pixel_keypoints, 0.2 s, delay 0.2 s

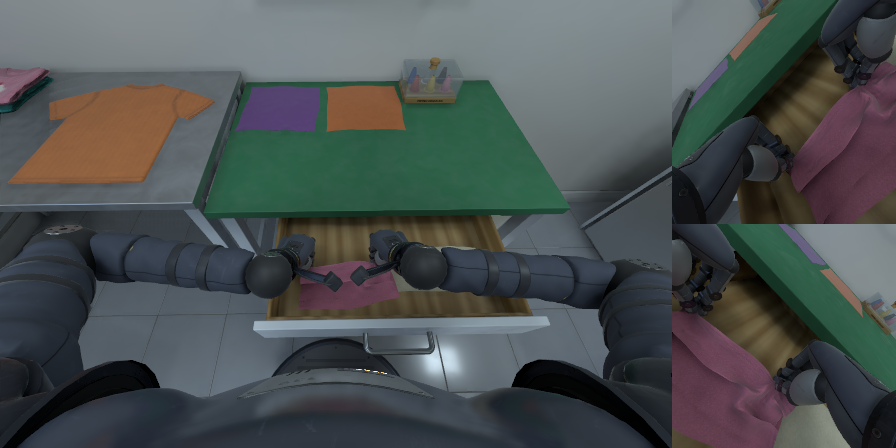R 102 91 626, -1 53 85, -24 -82 52, 0, tips 16 44 123, 23 52 126, 4 47 125, -13 47 122, -28 49 109. L -71 101 620, 0 53 85, -20 83 -52, 0, tips 14 -42 124, 22 -51 126, 5 -49 126, -12 -47 121, -28 -49 109. Base. Head 0 57. Camera 1265, 0 -54 -84

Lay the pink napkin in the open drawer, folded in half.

R549513465542555469539544470t504537477i496475488m501488493l500500500 L463518465468563466471548473t506460475i497524488m500512493r500500500l500500500
